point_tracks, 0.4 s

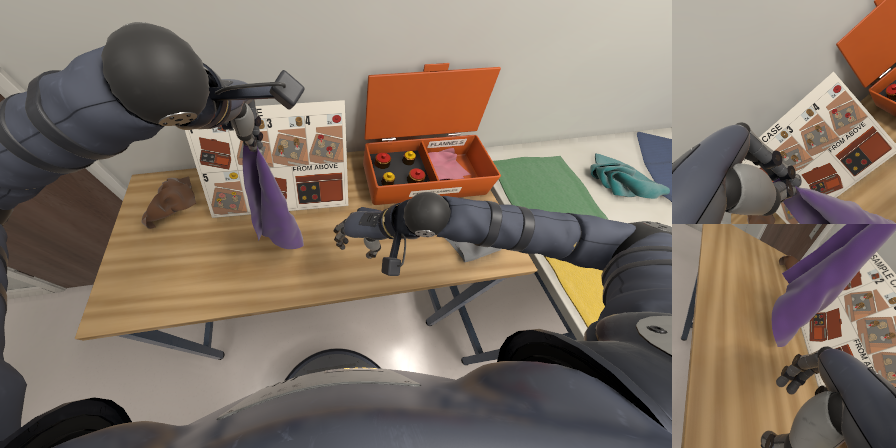R 48 57 614, 0 52 85, -89 -39 24, 50, tips 15 15 124, 24 79 126, 6 79 125, -10 40 66, -21 39 60. L -140 -137 439, -3 41 91, 3 91 -41, 0, tips 15 -43 124, 24 -46 124, 7 -51 127, -10 -42 56, -22 -41 51. Base. Head -8 58. Camera 1525, 0 -53 -85
0: (359.9, 220.1, 0.512)
1: (369.2, 253.7, 0.606)
2: (342.2, 241.4, 0.623)
3: (0.015, 0.015, 0.124)
4: (0.024, 0.079, 0.126)
5: (0.006, 0.079, 0.125)
6: (-0.010, 0.040, 0.066)
7: (-0.021, 0.039, 0.060)
10: (226.8, 74.8, 0.330)
11: (250.9, 145.8, 0.435)
12: (252.2, 136.4, 0.443)
13: (0.015, -0.043, 0.124)
14: (0.024, -0.046, 0.124)
15: (0.007, -0.051, 0.127)
16: (-0.010, -0.042, 0.056)
17: (-0.022, -0.041, 0.051)
base: (0.000, 0.000, 0.000)
head: (-0.139, 1.013)

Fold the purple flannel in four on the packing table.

0: (359.9, 220.1, 0.512)
1: (369.2, 253.7, 0.606)
2: (342.2, 241.4, 0.622)
4: (0.023, 0.079, 0.126)
6: (-0.010, 0.041, 0.066)
10: (236.7, 61.7, 0.322)
11: (258.2, 134.9, 0.430)
12: (256.7, 125.3, 0.437)
13: (0.021, -0.083, 0.099)
14: (0.016, -0.028, 0.114)
15: (0.003, -0.027, 0.111)
16: (-0.010, -0.043, 0.056)
17: (-0.021, -0.041, 0.051)
